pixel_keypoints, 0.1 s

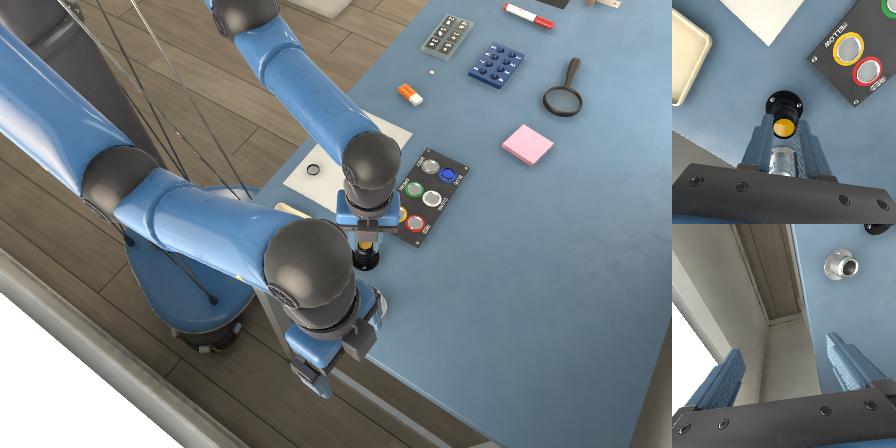R 13 159 565, 16 57 81, 61 -70 37, 94. L 52 28 787, 2 50 87, 100 3 -4, 26. Camera 767, -3 -50 -87

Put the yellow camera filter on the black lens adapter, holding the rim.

R493630500 L532468500540530495519515506
